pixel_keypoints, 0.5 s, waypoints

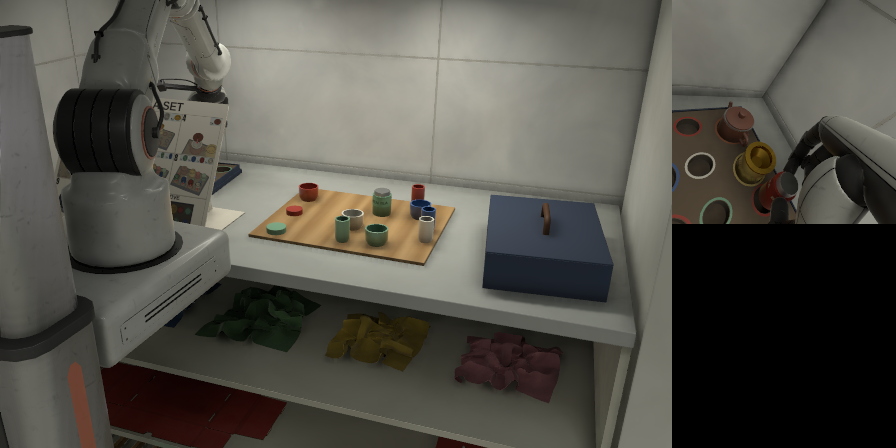R -358 -199 1731, 0 91 42, -29 -40 87, 19, tips 24 39 154, 24 93 157, 9 64 89, -14 61 80, -31 59 72. Base. Camera 580, 0 -92 -40

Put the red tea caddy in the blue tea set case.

R362327503367394508366390500t500504499i501496499m500499500r500500500l501500500 B500500500
